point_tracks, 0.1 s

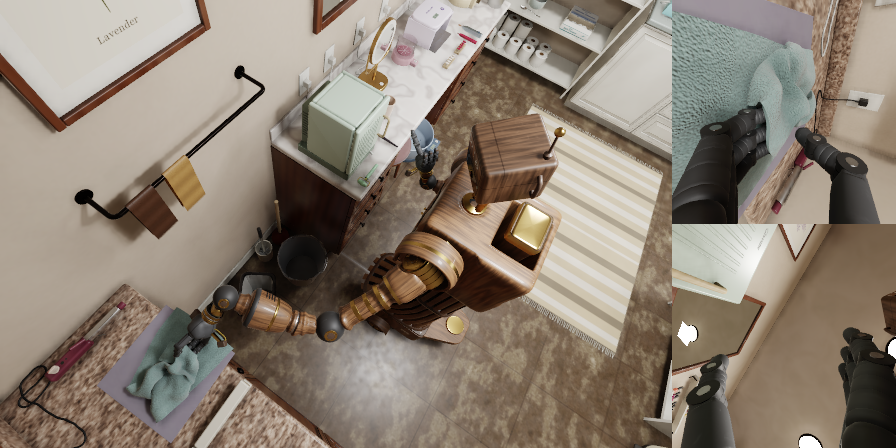R 343 -322 1350, -32 -55 -77, 32 71 -63, 126, tips 0 -75 145, 23 74 147, 0 74 147, -23 74 147. L -484 401 1070, -63 76 17, -29 -3 -96, 26, tips 0 22 145, 23 -21 147, 0 -21 147, -23 -21 146. Camera 2105, 10 -42 -90
0: (424.1, 163.2, 1.443)
1: (412.3, 132.8, 1.397)
2: (429.7, 153.0, 1.304)
3: (0.000, -0.075, 0.145)
4: (0.023, 0.074, 0.147)
5: (0.000, 0.074, 0.147)
6: (-0.023, 0.074, 0.147)
10: (203.8, 322.7, 1.050)
11: (177.0, 351.8, 1.049)
12: (187.4, 347.1, 1.092)
13: (0.000, 0.022, 0.145)
14: (0.023, -0.021, 0.147)
15: (0.000, -0.021, 0.147)
16: (-0.023, -0.021, 0.146)

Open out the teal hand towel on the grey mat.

0: (424.0, 163.2, 1.443)
1: (412.2, 132.8, 1.397)
2: (429.7, 153.0, 1.304)
10: (213.3, 311.8, 1.076)
11: (185.8, 342.1, 1.061)
12: (196.2, 337.9, 1.112)
13: (0.000, 0.026, 0.145)
14: (0.023, -0.024, 0.147)
15: (0.000, -0.024, 0.147)
16: (-0.023, -0.024, 0.146)
